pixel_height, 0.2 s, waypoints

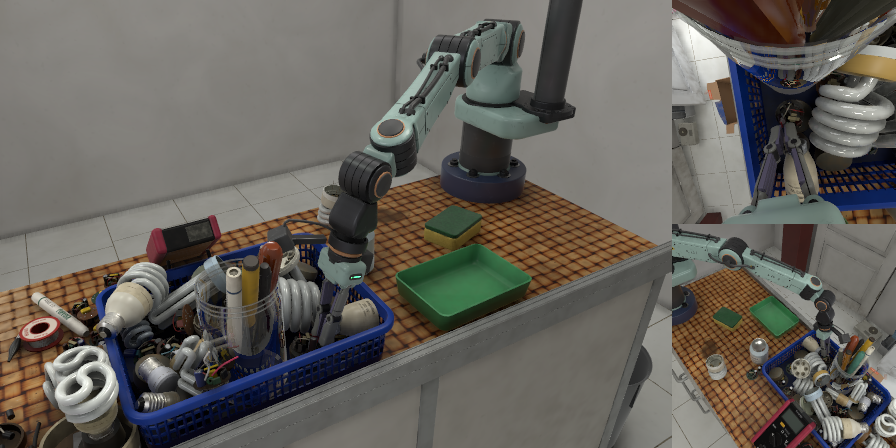R -23 452 525, -25 96 -15, -58 -2 82, 3. Camera 508, -1 50 87, 100 2 0

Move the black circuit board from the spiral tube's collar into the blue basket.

R324328056500500500515
